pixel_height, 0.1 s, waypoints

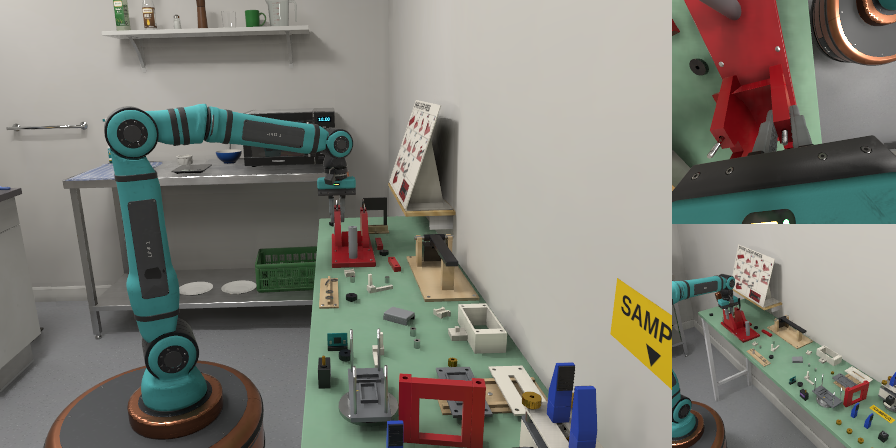R -6 395 1515, 0 100 0, -100 0 -1, 18. Camera 490, -1 26 96, 100 3 0

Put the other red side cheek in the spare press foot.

R337220086500500500482
